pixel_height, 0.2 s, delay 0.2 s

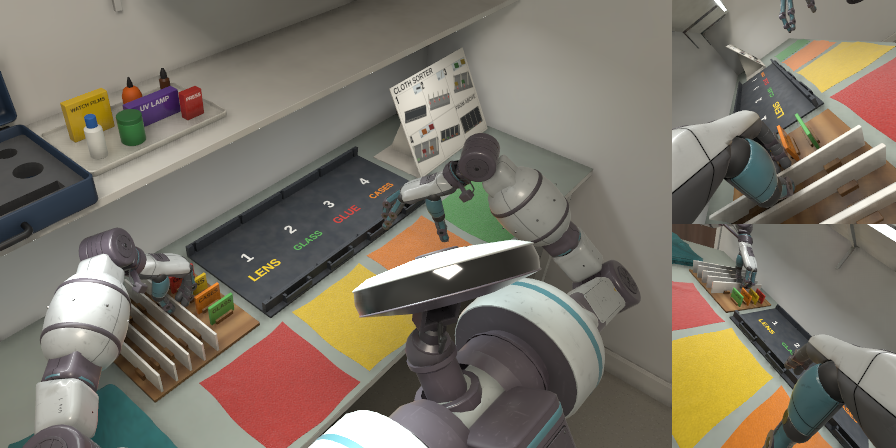R 215 956 1167, 1 100 0, -93 0 37, 119, tips 21 -14 152, 30 130 154, 6 130 155. L -347 1065 1013, 0 100 0, -67 0 -75, 14, tips 21 -41 153, 29 -75 154, 6 -75 154. Base. Camera 1131, 1 63 78, 100 -2 0

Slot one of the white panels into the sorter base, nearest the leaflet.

R415227176t500500500 L176303062500500500501t500500500i500500500m500500500
